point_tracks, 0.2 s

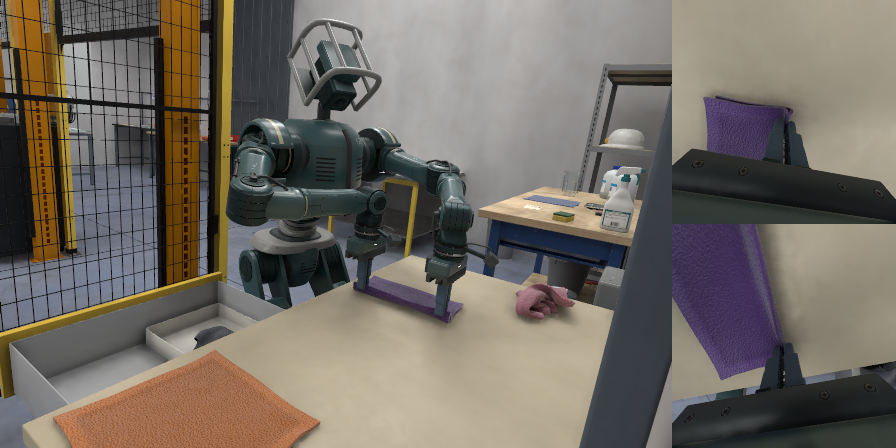R 67 146 1048, -7 97 24, -60 15 -79, 4. L 232 187 933, -8 97 24, -59 15 -79, 4. Base. Camera 568, 8 -97 -24
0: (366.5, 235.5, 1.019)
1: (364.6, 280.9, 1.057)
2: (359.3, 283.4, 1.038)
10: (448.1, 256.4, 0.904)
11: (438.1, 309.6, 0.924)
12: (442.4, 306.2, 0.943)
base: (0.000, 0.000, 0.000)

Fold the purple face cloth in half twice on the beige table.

0: (365.1, 237.5, 1.016)
1: (362.8, 283.2, 1.052)
2: (358.3, 285.3, 1.036)
10: (446.8, 259.0, 0.901)
11: (437.2, 312.2, 0.922)
12: (440.9, 309.3, 0.938)
